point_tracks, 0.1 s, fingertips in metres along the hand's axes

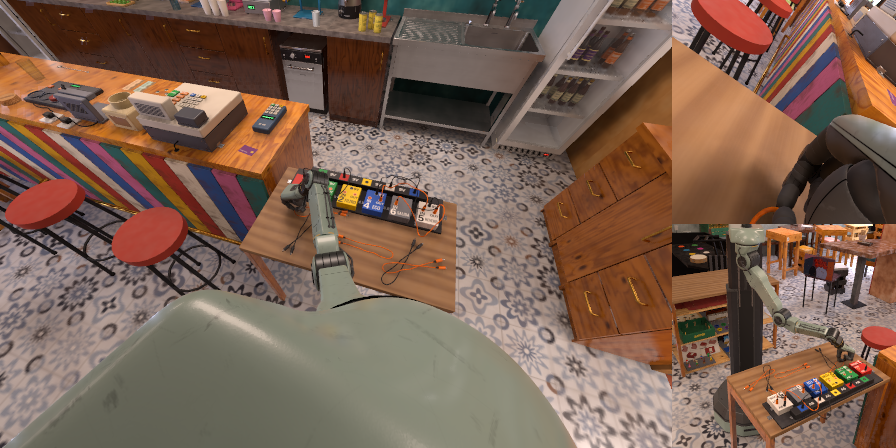R -182 -66 1010, 2 51 86, -89 -38 25, 0, tips 22 47 130, 26 63 131, 8 52 85, -13 48 75. Base. Head 38 57. Camera 817, 0 -55 -84
0: (289.4, 191.6, 0.907)
1: (296.6, 209.1, 1.007)
2: (292.8, 207.5, 1.012)
3 thumb: (0.022, 0.047, 0.130)
4 index: (0.026, 0.063, 0.131)
5 middle: (0.008, 0.052, 0.085)
6 ring: (-0.013, 0.048, 0.075)
base: (0.000, 0.000, 0.000)
head: (0.655, 0.988)

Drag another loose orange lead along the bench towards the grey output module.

0: (288.9, 188.8, 0.875)
1: (298.2, 204.6, 0.981)
2: (294.3, 203.0, 0.986)
3 thumb: (0.023, 0.055, 0.125)
4 index: (0.027, 0.055, 0.126)
5 middle: (0.008, 0.052, 0.081)
6 ring: (-0.013, 0.049, 0.072)
base: (0.000, 0.000, 0.001)
head: (0.653, 0.988)
